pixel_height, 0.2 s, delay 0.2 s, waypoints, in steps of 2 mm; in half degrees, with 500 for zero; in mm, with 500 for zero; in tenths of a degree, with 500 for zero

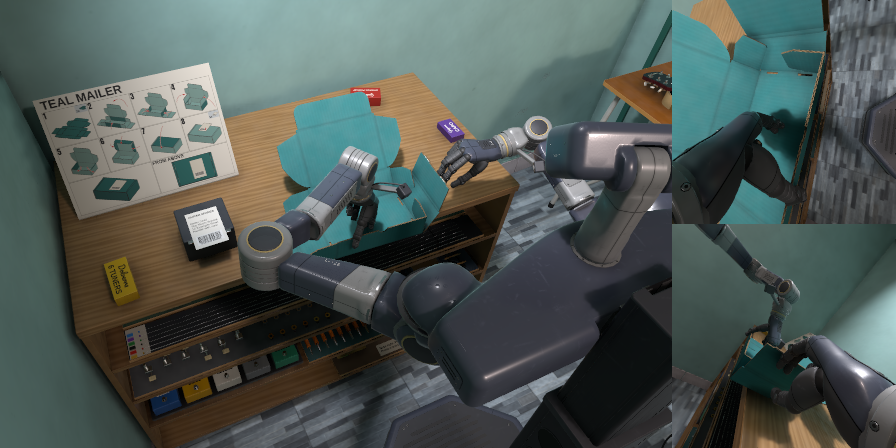R 290 905 951, -61 77 -19, -73 -64 -22, 29, tips 15 25 124, 24 69 126, 7 68 126, -10 40 66, -21 39 60. L 73 970 832, -14 92 -36, -32 -39 -87, 96, tips 16 8 123, 24 -106 124, 6 -106 125, -10 -40 66, -22 -39 60. Base. Camera 1839, 1 75 66, 100 -1 0

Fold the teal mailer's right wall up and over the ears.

R423181473505491487500t500500500i500500500m499501500r500500500l501500499 L361235431496501499499t501500501i500500500m501487497r500500500l500500500 B500500500
